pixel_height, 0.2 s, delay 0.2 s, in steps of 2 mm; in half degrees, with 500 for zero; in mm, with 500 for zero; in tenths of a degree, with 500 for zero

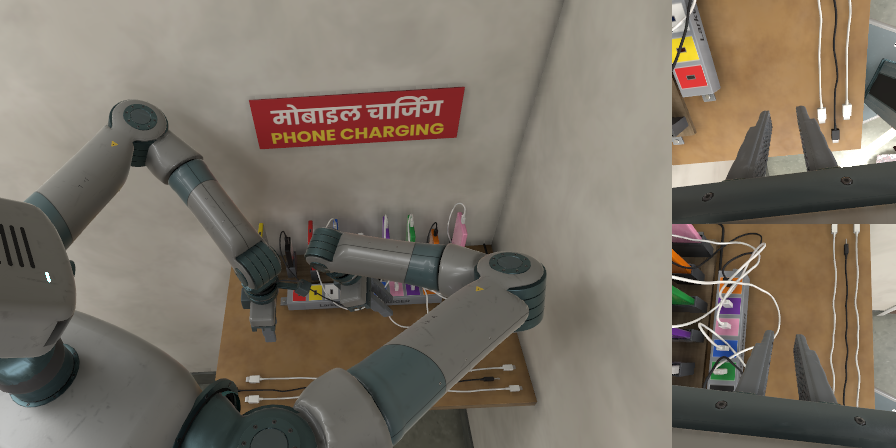R 60 960 580, 46 89 6, -6 10 -99, 26. L -203 985 540, -6 100 3, 4 4 -100, 32. Base. Camera 1962, -4 76 65, 100 6 0

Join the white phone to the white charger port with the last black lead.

R433332480495498467499 L248357474497500534500
